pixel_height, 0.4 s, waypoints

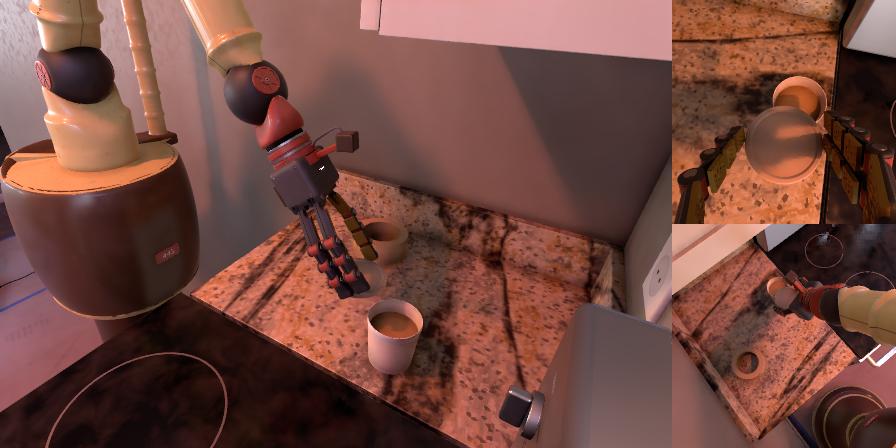R 45 339 449, 53 81 -26, -33 -9 -94, 85. Camera 474, 2 51 86, 100 -3 0

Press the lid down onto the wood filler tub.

R398296118500500500481
